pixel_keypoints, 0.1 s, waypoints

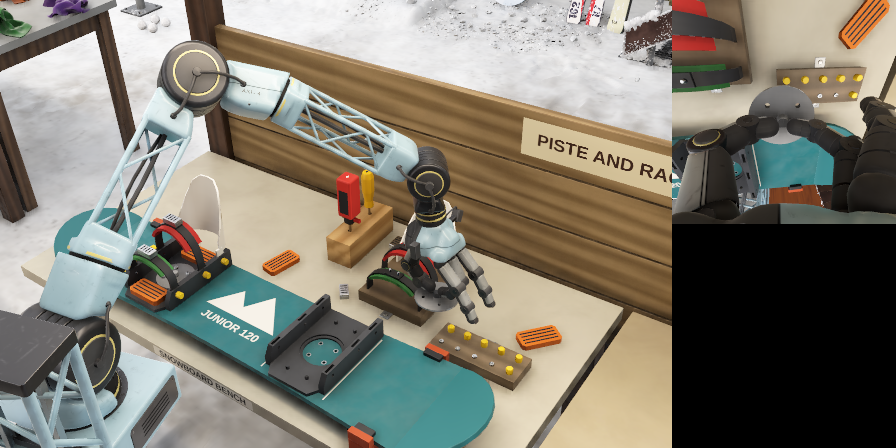R 208 140 1668, 13 85 52, 74 27 -62, 9, tips 0 -18 157, 30 105 171, 0 14 160, -30 105 171. Base. Camera 1239, -6 -81 -58

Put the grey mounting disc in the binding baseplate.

R568544483569615482578616489t500502499i500500500m500497498r500501500 B500500500
